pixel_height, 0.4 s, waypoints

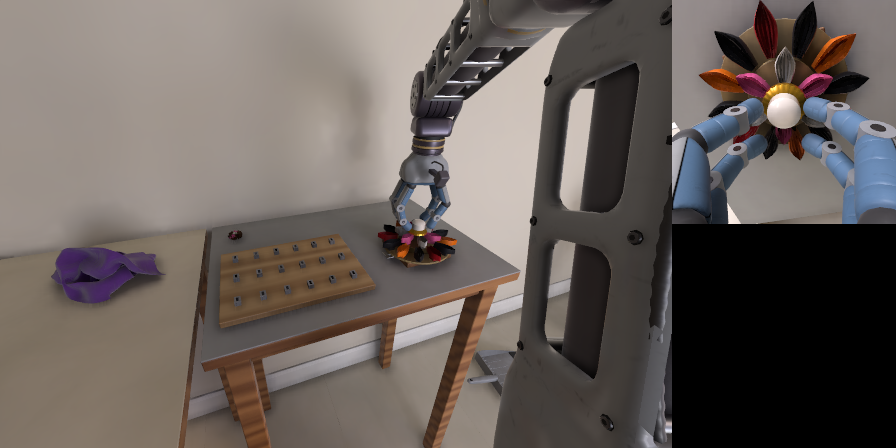R 178 275 538, 0 100 1, -99 0 -12, 33, tips 19 -25 147, 18 25 146, -18 24 147, -18 -24 147. Base. Head -19 28. Camera 344, 0 47 88, 100 0 0

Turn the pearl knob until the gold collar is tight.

R412219069500440499499t500500500i500500500m500500500r500501499 B500500500
